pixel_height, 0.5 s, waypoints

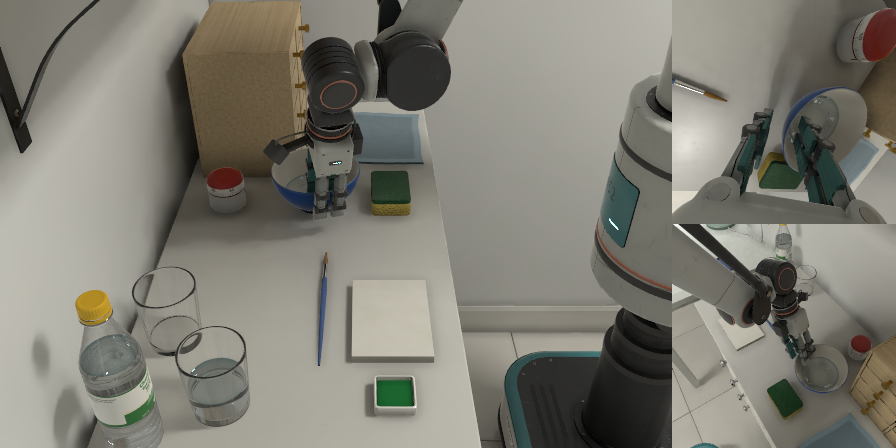R -34 584 883, -8 94 33, -22 -34 92, 40. Camera 647, -2 59 81, 100 3 0

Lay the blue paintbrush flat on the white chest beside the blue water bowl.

R323177113498488498500
